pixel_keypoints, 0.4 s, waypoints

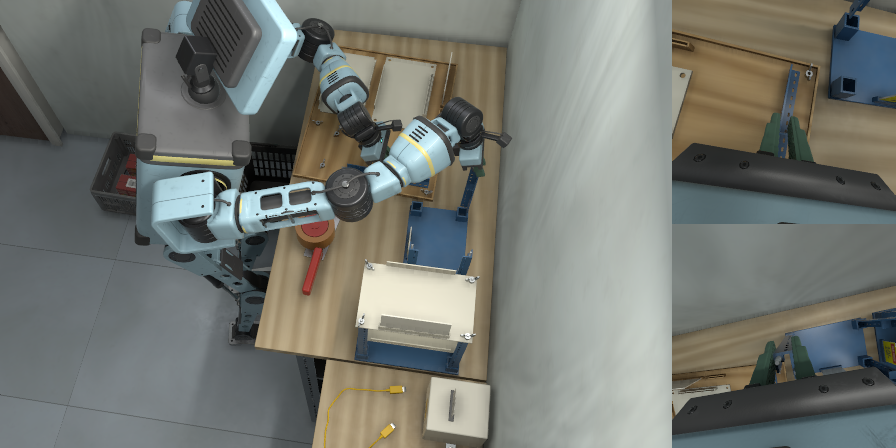R 356 -140 1763, 36 47 80, -15 88 -45, 22. L 158 -170 2008, 52 50 69, -23 86 -45, 13. Base. Camera 1778, -2 -46 -89

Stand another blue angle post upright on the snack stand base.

R632374500643410497642421503 L534371499554415499556401500 B500500500
